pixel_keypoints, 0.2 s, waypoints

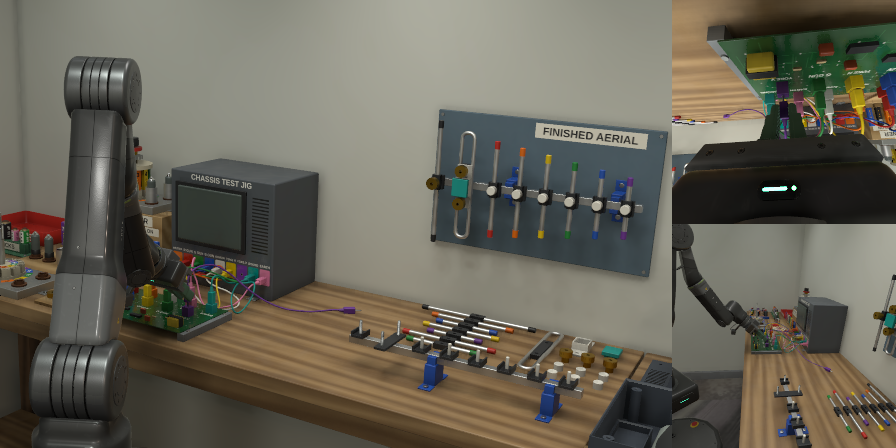R -310 142 1783, 34 51 79, -87 -15 47, 12. Base. Camera 644, 4 -97 -24

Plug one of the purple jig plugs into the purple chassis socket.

R319566501352609503344606500 B500500500
